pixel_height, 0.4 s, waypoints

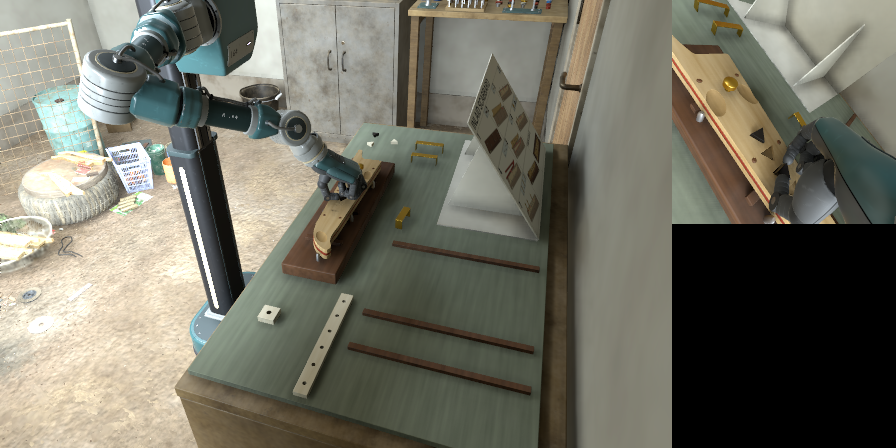R -11 633 955, 0 100 0, 99 0 11, 6, tips 17 32 106, 18 61 108, 7 44 69, -10 41 61, -21 40 55. Base. Camera 700, -3 59 81, 100 4 0

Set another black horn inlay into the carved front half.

R343200066500500500506t500496501i500503500m500500500r500500500l501500501 B500500500
